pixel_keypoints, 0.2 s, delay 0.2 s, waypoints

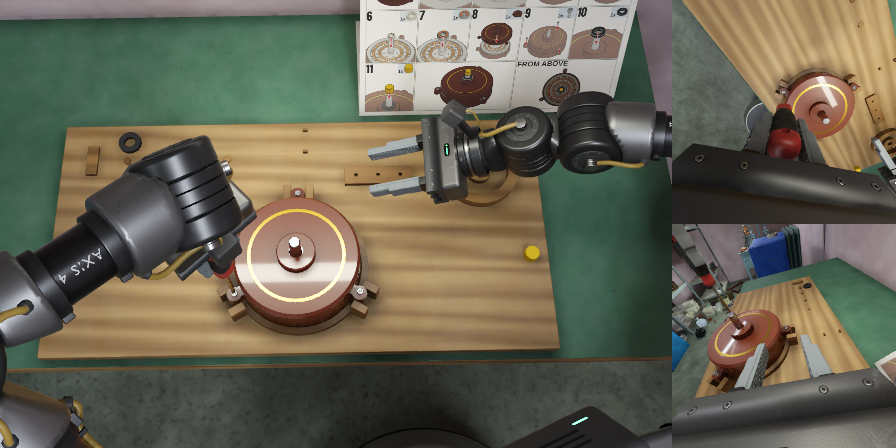R 60 -74 1050, -92 16 36, -2 -93 37, 46. L -145 40 908, 1 37 93, 72 -65 25, 33. Base. Camera 1088, 0 -37 -93

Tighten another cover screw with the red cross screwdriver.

R623396500542452500540390500 L364494508389543502374554512 B500500500
